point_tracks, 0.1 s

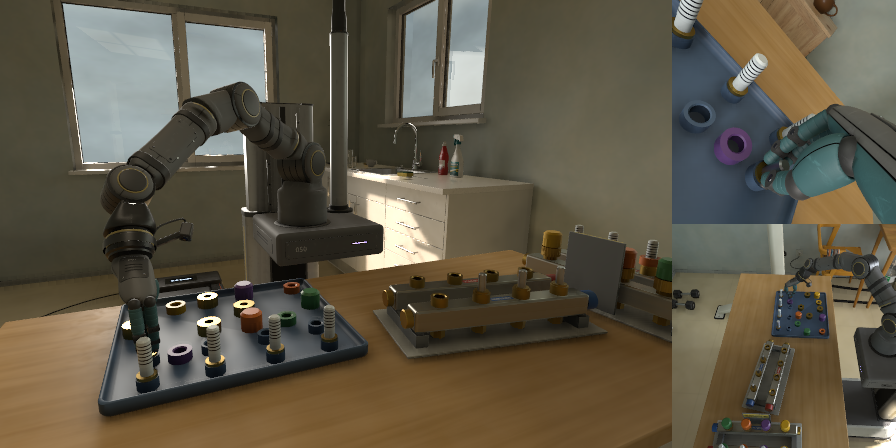R -251 157 528, 0 98 21, 39 20 -90, 6, tips 13 28 105, 21 47 106, 6 48 106. Base. Camera 307, 0 -98 -21
0: (137.4, 253.9, 0.503)
1: (147.0, 335.8, 0.540)
2: (146.4, 345.0, 0.517)
3: (0.013, 0.028, 0.105)
4: (0.021, 0.047, 0.106)
5: (0.006, 0.048, 0.106)
base: (0.000, 0.000, 0.000)

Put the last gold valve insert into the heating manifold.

0: (137.0, 251.9, 0.503)
1: (146.6, 335.1, 0.537)
2: (146.1, 341.9, 0.519)
3: (0.013, 0.032, 0.104)
4: (0.020, 0.043, 0.106)
5: (0.006, 0.046, 0.105)
